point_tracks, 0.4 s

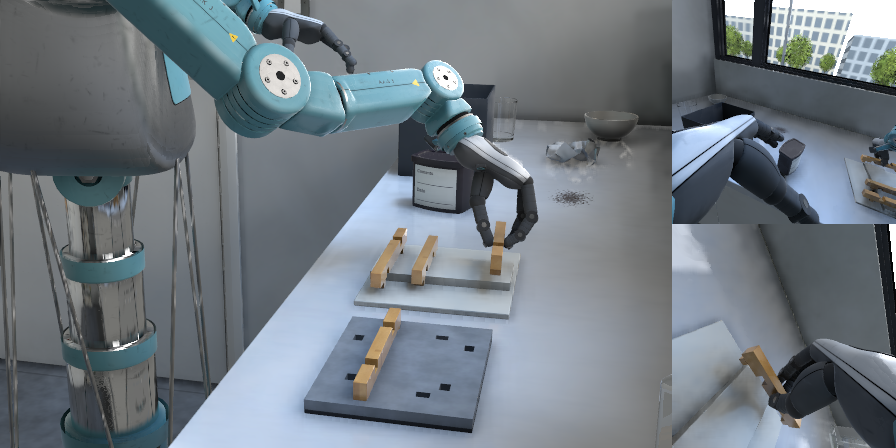R 221 19 1285, -9 99 -12, 98 6 -20, 11, tips 15 34 124, 21 59 126, 4 61 125. L -29 -274 1634, 31 82 -49, -92 13 -36, 96, tips 15 12 123, 21 -106 124, 4 -106 125. Base. Camera 472, 0 -95 -30
0: (503.9, 150.0, 1.299)
1: (486.6, 236.0, 1.288)
2: (509.9, 237.4, 1.282)
3: (0.015, 0.034, 0.124)
4: (0.021, 0.059, 0.126)
5: (0.004, 0.061, 0.125)
10: (298.2, 14.7, 1.693)
11: (286.5, 66.4, 1.613)
12: (349.0, 61.7, 1.655)
13: (0.015, 0.012, 0.123)
14: (0.021, -0.106, 0.124)
15: (0.004, -0.106, 0.125)
base: (0.000, 0.000, 0.000)

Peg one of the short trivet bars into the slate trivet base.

0: (485.0, 133.1, 1.260)
1: (481.3, 222.7, 1.245)
2: (496.4, 222.4, 1.245)
3: (0.016, 0.037, 0.123)
4: (0.021, 0.057, 0.124)
5: (0.004, 0.060, 0.125)
10: (298.1, 14.7, 1.693)
11: (286.5, 66.4, 1.613)
12: (349.0, 61.7, 1.655)
